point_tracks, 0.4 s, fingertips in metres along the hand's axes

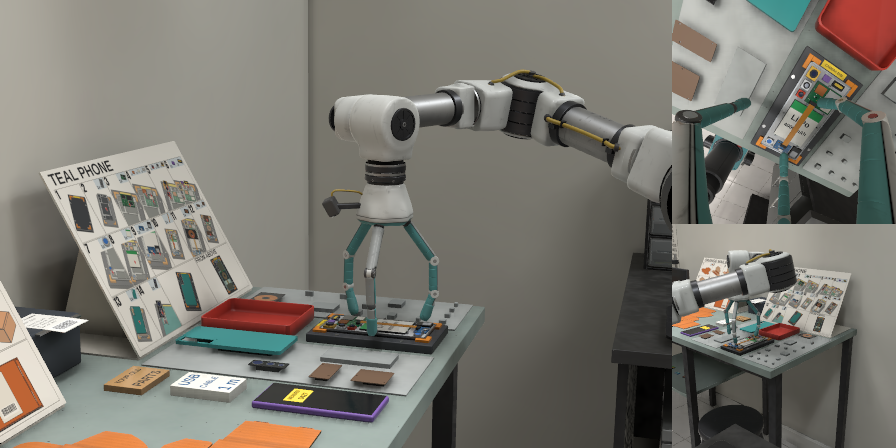R 71 138 1562, 0 98 19, 30 -18 94, 114, tips 0 -63 199, 55 32 199, -55 31 199. Base. Camera 476, 0 -98 -19
0: (383.6, 236.7, 1.539)
1: (370.6, 327.2, 1.499)
2: (393.5, 303.7, 1.625)
3 thumb: (0.000, -0.063, 0.199)
4 index: (0.055, 0.032, 0.199)
5 middle: (-0.055, 0.031, 0.199)
base: (0.000, 0.000, 0.000)

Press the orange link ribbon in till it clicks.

0: (383.2, 240.1, 1.540)
1: (371.5, 329.4, 1.506)
2: (392.1, 308.0, 1.619)
3 thumb: (0.000, -0.056, 0.199)
4 index: (0.049, 0.028, 0.199)
5 middle: (-0.047, 0.028, 0.199)
